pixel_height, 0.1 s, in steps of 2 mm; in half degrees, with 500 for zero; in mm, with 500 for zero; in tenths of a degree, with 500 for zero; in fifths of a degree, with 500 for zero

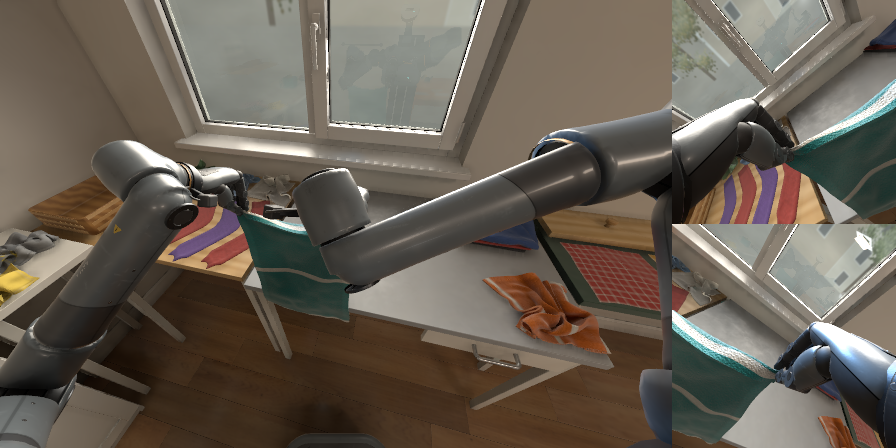R 18 320 350, 7 97 22, 26 -23 94, 0, tips 16 40 123, 24 54 126, 6 46 123, -13 48 121. L -222 322 415, 7 97 22, -26 23 -94, 0, tips 15 -36 124, 24 -50 125, 6 -53 126, -13 -48 121. Base. Head 0 42. Camera 1383, 0 67 74, 100 0 0

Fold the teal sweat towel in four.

R346220526502500500500t505526488i498482492m500495497r500500500 L247203525501500500500t505470488i499518492m500510495r500500500 B500500500
